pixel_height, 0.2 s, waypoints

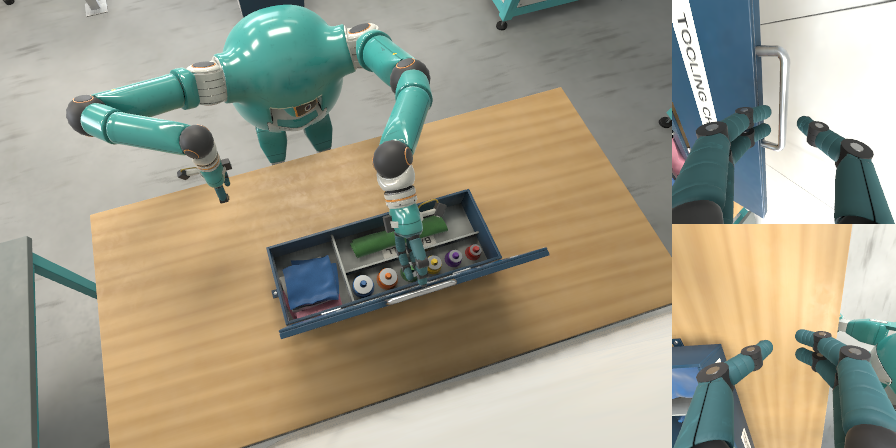R -322 1022 535, -1 100 1, -28 -1 96, 24, tips 0 -21 145, 12 20 146, -12 20 146. L 147 823 237, 23 57 -79, 16 -82 -55, 28, tips 0 23 145, 12 -22 147, -12 -22 147. Base. Camera 1180, -2 92 39, 100 2 0

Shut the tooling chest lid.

R223189158500500500501t500499500i500501500m500500500 L420285343500500500501t500500500i500500500m500500500 B500500500
